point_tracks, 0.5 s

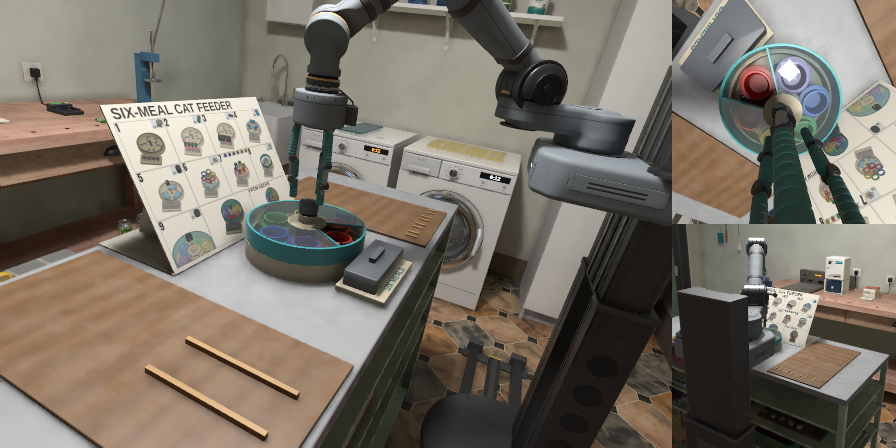R -51 -66 818, -13 91 39, -44 30 -85, 56. Base. Camera 409, 13 -91 -39
0: (316.3, 132.6, 0.771)
1: (318.7, 186.9, 0.850)
2: (300.7, 195.5, 0.786)
base: (0.000, 0.000, 0.000)

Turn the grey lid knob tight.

0: (315.2, 141.4, 0.779)
1: (317.2, 194.4, 0.858)
2: (299.3, 203.4, 0.793)
